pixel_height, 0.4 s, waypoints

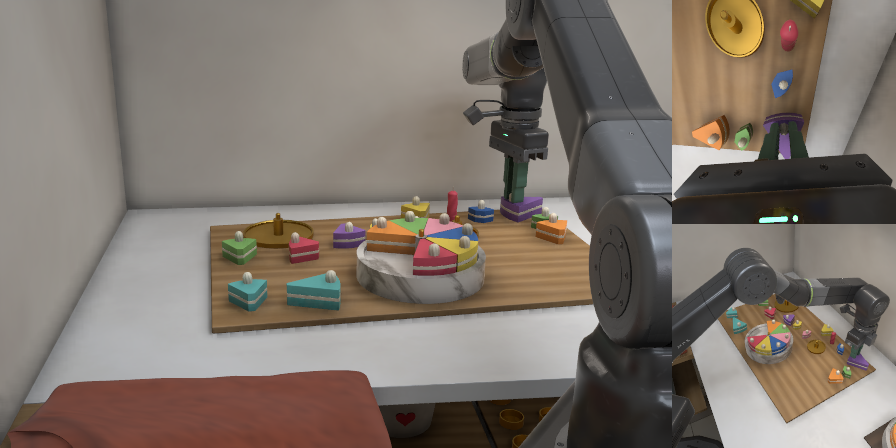R 310 409 1281, 0 100 -1, -34 0 94, 13. Base. Camera 462, 0 34 94, 100 0 0

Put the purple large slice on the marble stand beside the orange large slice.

R512183072500500500487 B500500500
